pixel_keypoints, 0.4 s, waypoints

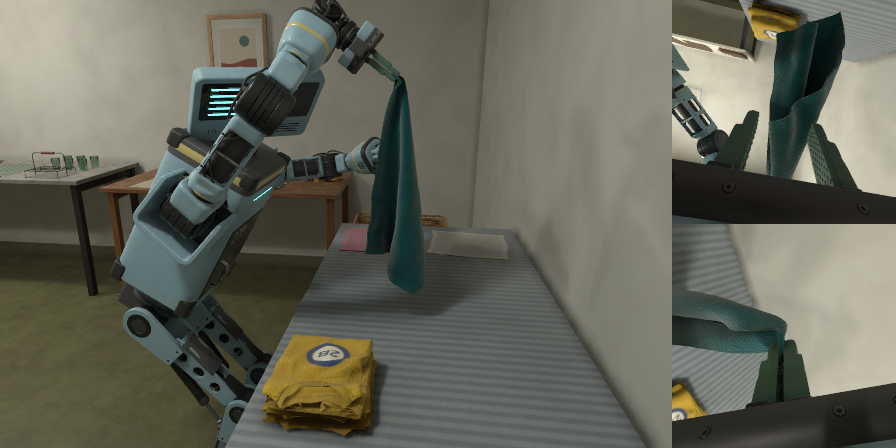R 133 -349 1117, 78 63 3, 60 -72 -34, 3. L 156 -138 1439, -18 52 -83, 98 4 -19, 50. Base. Camera 1388, -1 -96 -29

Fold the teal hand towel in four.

R516227500554280499558272501 L554405500 B491538498
